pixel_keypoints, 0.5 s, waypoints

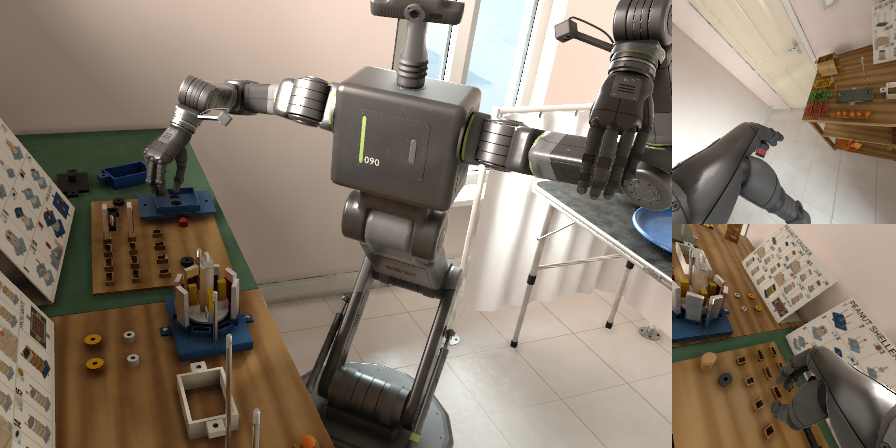R -373 -78 1461, -9 89 46, -58 33 -75, 22, tips 15 28 124, 24 65 125, 6 65 125, -10 40 66, -21 39 60. L 359 -73 917, -8 88 47, 40 -40 82, 96, tips 15 12 123, 21 -106 124, 4 -106 125, -13 -107 122, -28 -104 102. Base. Camera 816, 8 -88 -47

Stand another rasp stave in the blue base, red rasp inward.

R291377529302449522287450536t500500500m500500500r500500500l500500500 L775298500755402500749443500 B500500500
